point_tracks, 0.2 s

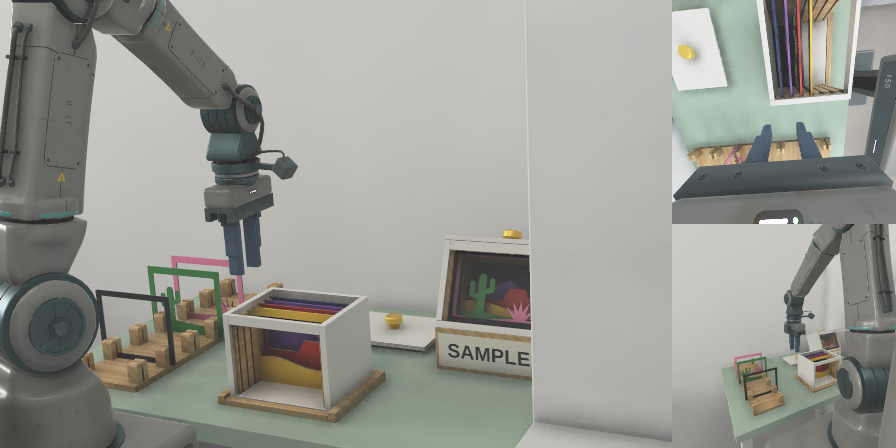R -132 56 1474, 7 97 23, -46 24 -85, 35. Base. Camera 1420, -7 -97 -23
0: (236.7, 180.8, 1.446)
1: (254.1, 256.6, 1.497)
2: (233.9, 266.7, 1.451)
base: (0.000, 0.000, 0.000)

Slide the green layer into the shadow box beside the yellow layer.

0: (217.7, 178.8, 1.488)
1: (235.1, 252.6, 1.539)
2: (214.8, 262.3, 1.492)
